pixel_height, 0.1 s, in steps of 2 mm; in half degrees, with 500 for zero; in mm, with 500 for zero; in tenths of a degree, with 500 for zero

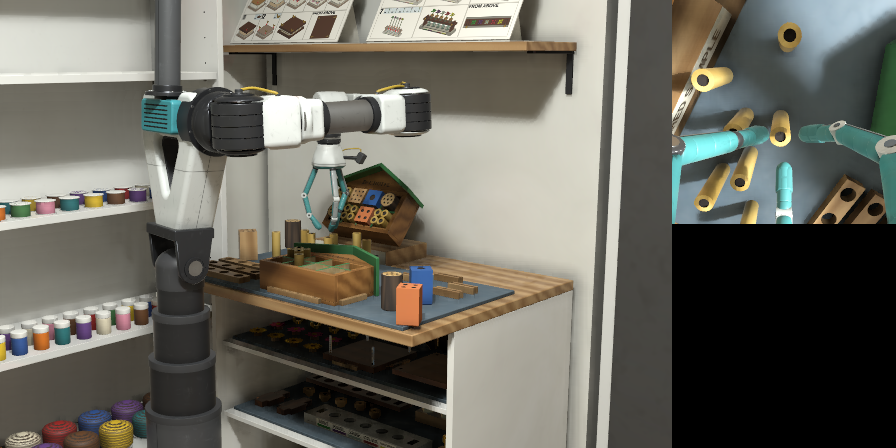R -20 415 2306, -1 100 -1, -67 -1 -74, 32, tips 0 -22 199, 19 11 200, -19 11 200. Base. Camera 1370, 0 18 98, 100 0 0

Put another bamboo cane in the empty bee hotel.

R328226475501501499501t500500500i500500500m500500500 B500500500
